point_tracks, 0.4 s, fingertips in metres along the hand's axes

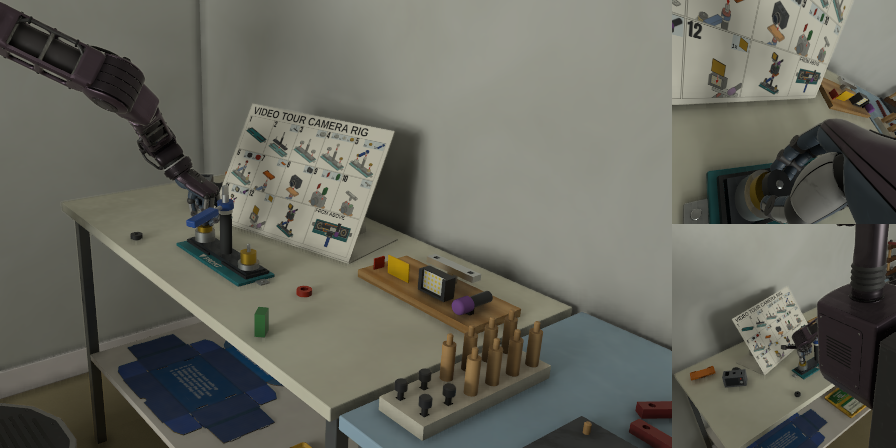R -292 -11 1668, -4 94 34, 99 8 -11, 21, tips 13 22 104, 20 55 106, 6 56 105, -8 34 52, -17 33 47. Base. Camera 636, 3 -94 -34
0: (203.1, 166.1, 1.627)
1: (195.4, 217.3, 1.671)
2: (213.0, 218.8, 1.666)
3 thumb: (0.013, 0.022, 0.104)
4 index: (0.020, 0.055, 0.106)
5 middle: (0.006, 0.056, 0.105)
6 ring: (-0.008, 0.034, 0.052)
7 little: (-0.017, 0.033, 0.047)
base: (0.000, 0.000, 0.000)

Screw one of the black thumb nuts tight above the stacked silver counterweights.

0: (202.8, 165.6, 1.628)
1: (200.7, 216.2, 1.677)
2: (207.5, 219.2, 1.660)
3 thumb: (0.014, 0.037, 0.100)
4 index: (0.019, 0.047, 0.104)
5 middle: (0.005, 0.049, 0.103)
6 ring: (-0.008, 0.034, 0.050)
7 little: (-0.017, 0.033, 0.045)
